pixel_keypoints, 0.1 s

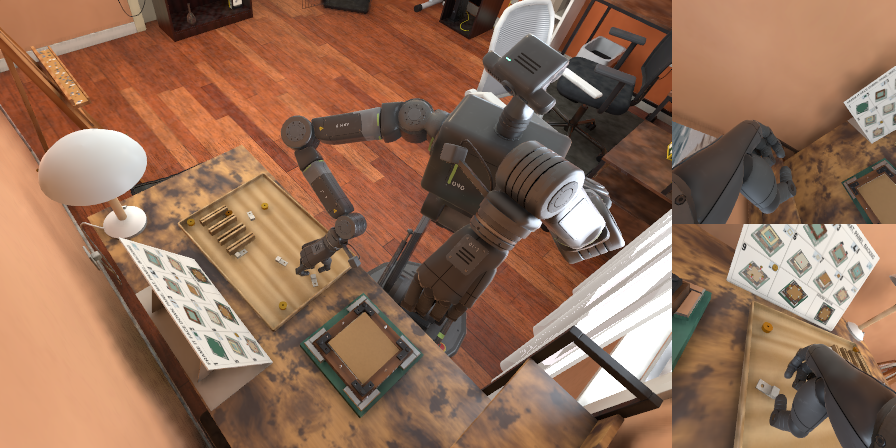R -69 151 1255, -8 59 80, -95 19 -23, 14, tips 17 26 106, 18 67 108, 6 43 74, -10 40 66, -21 39 60. L 129 106 587, -8 59 80, 75 -50 44, 6, tips 17 -32 106, 18 -62 108, 6 -43 74, -10 -41 66, -22 -39 59. Base. Camera 1145, 8 -59 -81

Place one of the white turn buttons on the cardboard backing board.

R478545508483573509470576507t500500500i500500500m500500499l500500500 L614542500593602498583614502t500500501i500500500m500500500r500500500l500500500 B500500500
